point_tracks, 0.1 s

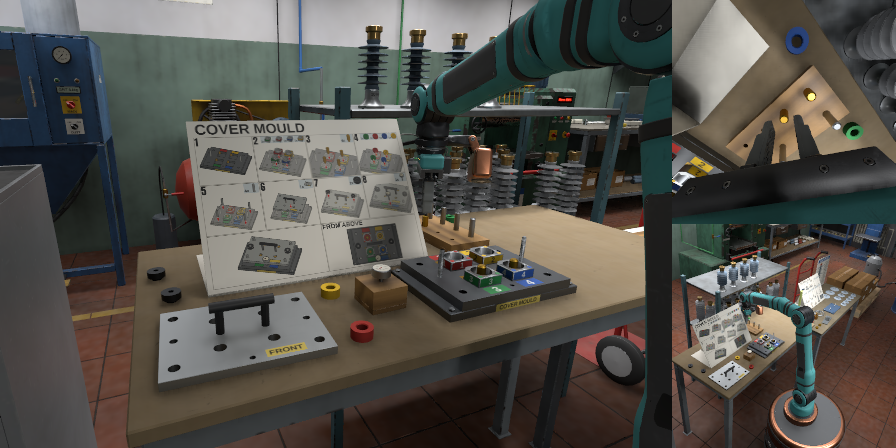R 208 -42 962, -1 95 30, 12 -30 95, 27. Base. Camera 315, 1 -95 -30
0: (429.6, 152.1, 0.926)
1: (426.6, 207.2, 0.940)
2: (424.7, 202.0, 0.985)
base: (0.000, 0.000, 0.000)

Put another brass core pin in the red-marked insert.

0: (429.8, 153.6, 0.927)
1: (426.6, 208.7, 0.941)
2: (424.8, 203.4, 0.986)
